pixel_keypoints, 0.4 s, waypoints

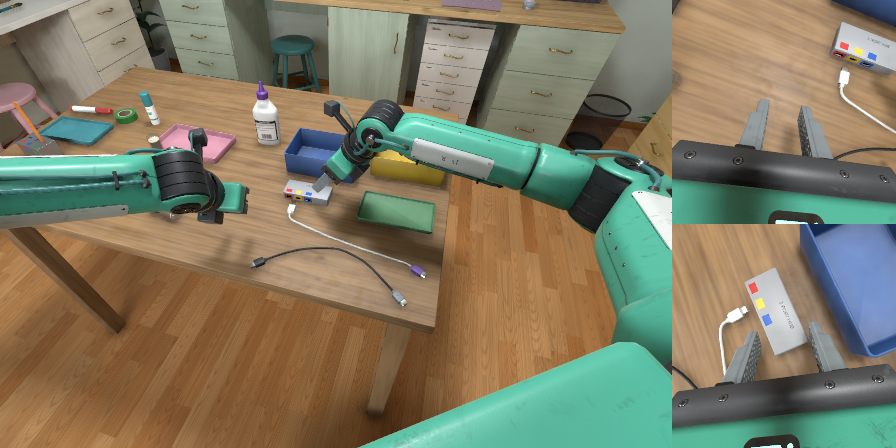R -24 -102 783, -50 35 80, 50 -64 59, 52. L -206 -35 694, 6 12 99, 100 7 -7, 32. Camera 576, 0 -67 -74

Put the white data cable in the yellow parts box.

R503398468471442494492423479 L309465413357482432329484425
